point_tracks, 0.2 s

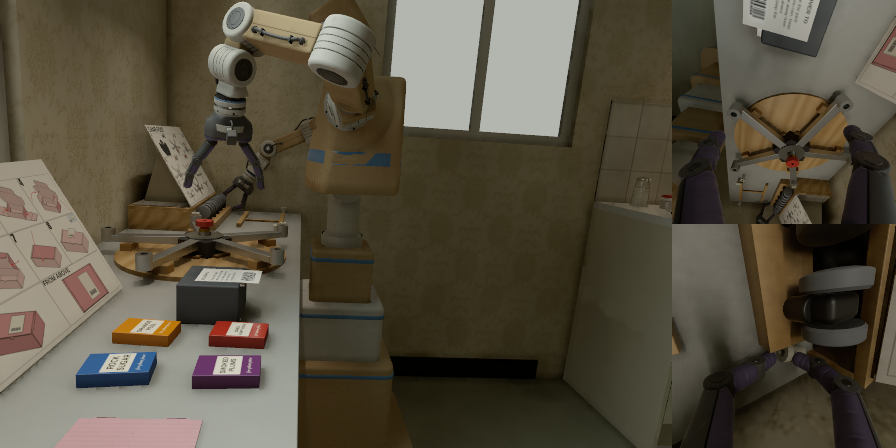R -462 -73 1925, -60 79 12, -80 -60 -4, 16, tips 0 -16 146, 0 17 147. L -230 -86 933, -17 87 46, -94 0 -35, 126, tips 0 75 146, 0 -74 147. Base. Camera 1125, 6 -98 -19
0: (243.3, 183.5, 1.911)
1: (230.7, 208.5, 1.926)
2: (223.8, 203.4, 1.924)
3: (0.000, -0.016, 0.146)
4: (0.000, 0.017, 0.147)
10: (227.9, 125.5, 0.877)
11: (187.7, 180.5, 0.908)
12: (259.6, 182.4, 0.958)
13: (0.000, 0.075, 0.146)
14: (0.000, -0.074, 0.147)
base: (0.000, 0.000, 0.000)

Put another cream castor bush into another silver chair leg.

0: (245.8, 183.7, 1.911)
1: (233.1, 208.6, 1.926)
2: (226.5, 203.8, 1.925)
4: (0.000, 0.015, 0.146)
10: (227.9, 125.5, 0.877)
11: (187.7, 180.4, 0.908)
12: (259.6, 182.4, 0.959)
